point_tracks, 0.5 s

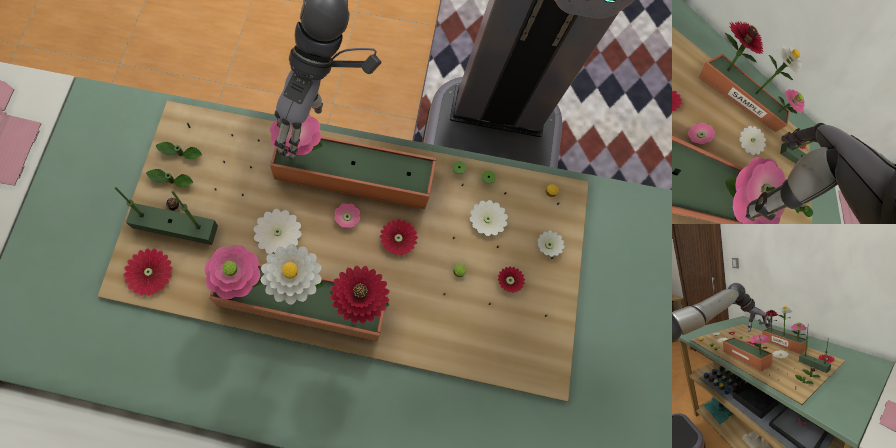R -55 -156 989, 1 33 94, -52 80 -28, 81, tips 12 -8 104, 20 86 105, 5 87 105, -9 34 55. Base. Camera 1859, -1 -32 -95
0: (297.1, 90.0, 0.875)
1: (318.3, 106.6, 1.003)
2: (285.7, 152.6, 0.975)
3: (0.012, -0.008, 0.104)
4: (0.020, 0.086, 0.105)
5: (0.005, 0.087, 0.105)
6: (-0.009, 0.034, 0.055)
base: (0.000, 0.000, 0.000)

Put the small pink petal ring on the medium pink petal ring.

0: (339.4, 149.5, 0.891)
1: (363.0, 164.3, 1.014)
2: (315.9, 197.9, 0.994)
